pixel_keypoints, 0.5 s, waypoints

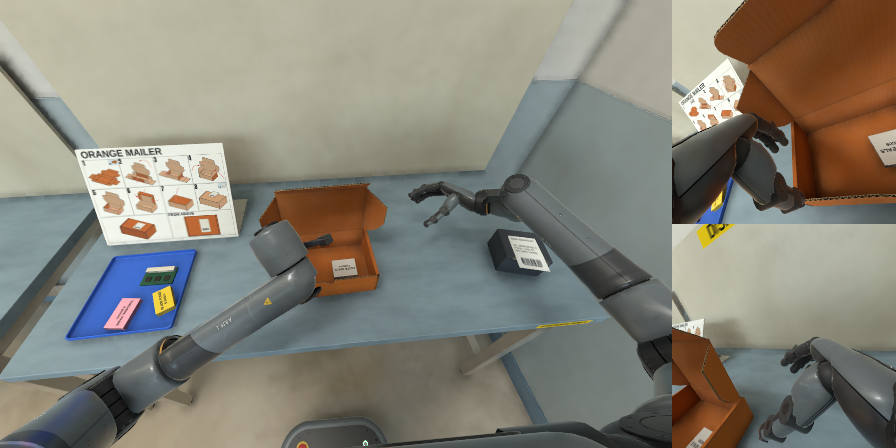R 240 -44 692, -79 47 39, -19 -80 57, 83, tips 17 -3 124, 28 96 125, 6 97 125, -17 96 121. L -129 93 608, 1 68 74, 49 64 -59, 66, tips 16 -5 124, 27 -88 125, 6 -88 124, -16 -88 121. Base. Camera 1495, 0 -68 -73

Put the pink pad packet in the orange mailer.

R626441500590495504577457497t500500500i500500500m500500500r500500500 L355495540386557547364531522i500500500m500500500r500500500 B500500500
